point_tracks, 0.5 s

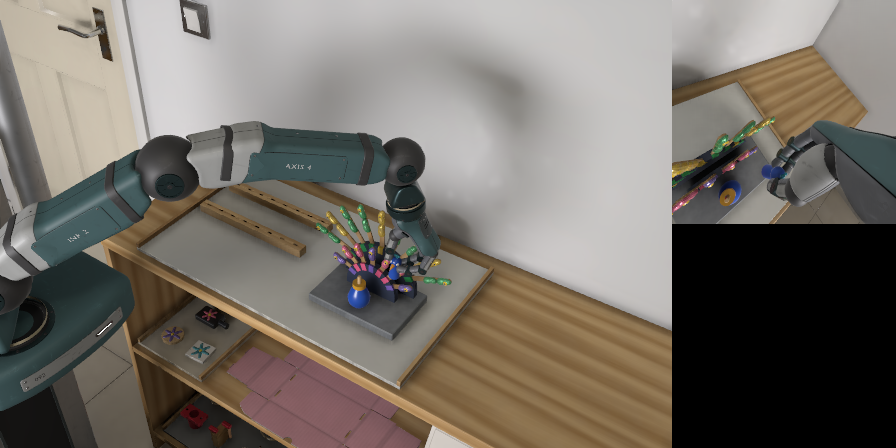R 111 65 1357, -44 53 73, 82 56 8, 13, tips 15 32 124, 24 59 126, 6 60 125. Base. Camera 1075, 0 -79 -62
0: (432.2, 224.2, 1.269)
1: (389.4, 254.2, 1.355)
2: (404.2, 264.3, 1.358)
3: (0.015, 0.032, 0.124)
4: (0.024, 0.059, 0.126)
5: (0.006, 0.060, 0.125)
base: (0.000, 0.000, 0.000)

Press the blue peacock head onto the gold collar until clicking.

0: (431.9, 224.0, 1.269)
1: (392.1, 256.0, 1.356)
2: (401.2, 262.2, 1.357)
3: (0.016, 0.036, 0.123)
4: (0.024, 0.056, 0.124)
5: (0.006, 0.058, 0.124)
base: (-0.076, 0.000, 0.002)
